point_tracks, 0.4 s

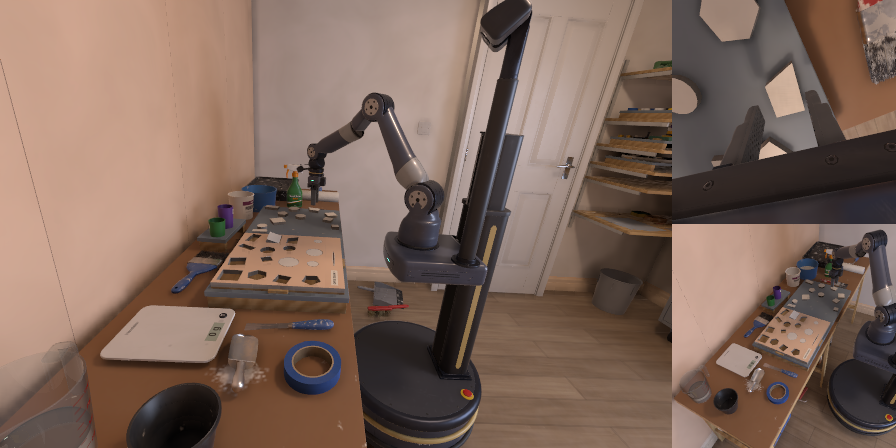R -98 -104 1409, -7 94 33, 17 -32 93, 43. Base. Camera 484, 7 -94 -34
0: (314.9, 174.2, 1.369)
1: (312.0, 202.0, 1.379)
2: (315.2, 198.6, 1.439)
base: (0.000, 0.000, 0.000)

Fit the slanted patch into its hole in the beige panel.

0: (314.7, 174.5, 1.371)
1: (311.7, 202.2, 1.382)
2: (315.0, 198.7, 1.441)
